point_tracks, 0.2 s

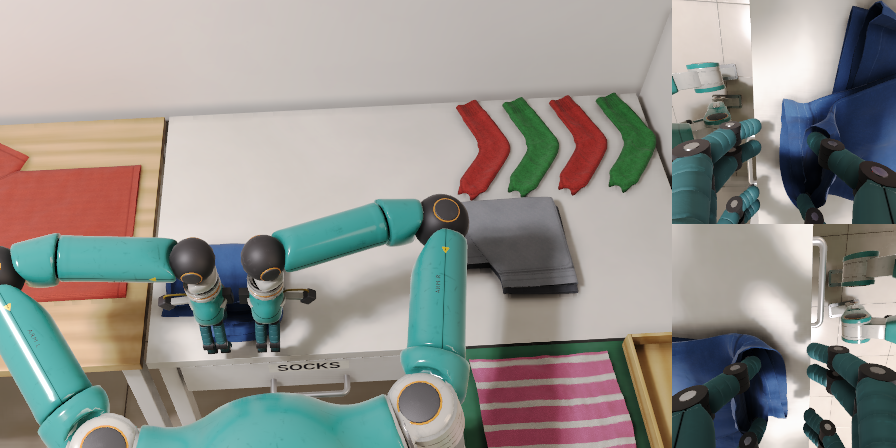R -121 187 1521, -3 57 82, 5 82 -57, 44, tips 0 -31 145, 12 30 147, -12 30 147. L -207 189 1523, 8 56 82, -4 -82 57, 44, tips 0 31 146, 12 -30 147, -12 -30 147. Base. Camera 1377, -2 -60 -80
0: (265.5, 293.3, 1.423)
1: (268.0, 311.3, 1.539)
2: (268.1, 342.9, 1.503)
3: (0.000, -0.031, 0.145)
4: (0.012, 0.030, 0.147)
5: (-0.012, 0.030, 0.147)
10: (206.4, 295.3, 1.424)
11: (220.7, 312.4, 1.541)
12: (219.5, 344.1, 1.504)
13: (0.000, 0.031, 0.146)
14: (0.012, -0.030, 0.147)
15: (-0.012, -0.030, 0.147)
base: (0.000, 0.000, 0.000)

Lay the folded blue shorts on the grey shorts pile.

0: (264.7, 294.3, 1.417)
1: (267.5, 312.7, 1.534)
2: (267.6, 345.8, 1.495)
3: (0.000, -0.033, 0.145)
4: (0.012, 0.031, 0.147)
5: (-0.012, 0.031, 0.147)
10: (206.4, 295.7, 1.417)
11: (220.6, 313.3, 1.534)
12: (219.2, 346.6, 1.495)
13: (0.000, 0.033, 0.146)
14: (0.012, -0.031, 0.147)
15: (-0.012, -0.031, 0.147)
